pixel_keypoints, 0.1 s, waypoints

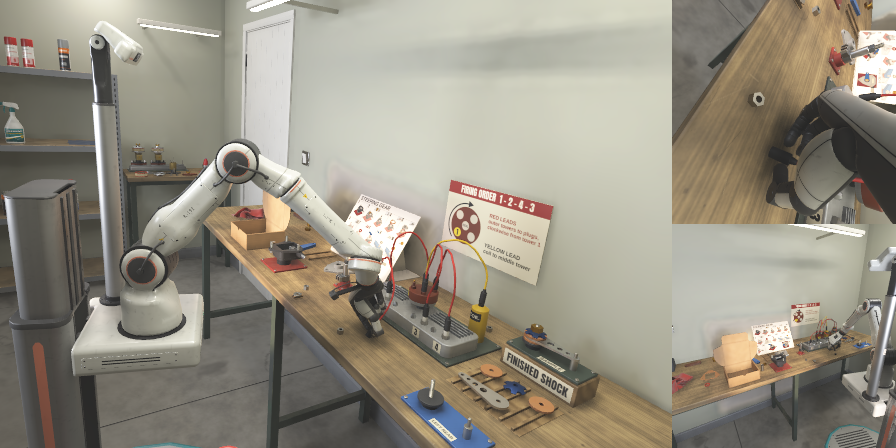R 115 331 1315, 36 92 16, -28 -6 96, 17, tips 24 40 155, 24 94 156, 9 62 105, -14 57 94, -31 55 84. Base. Camera 681, 8 -96 -27

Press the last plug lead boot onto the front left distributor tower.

R523608500540665496534657503t500499500i500500500m500500500r500501499l500500500 B500500500
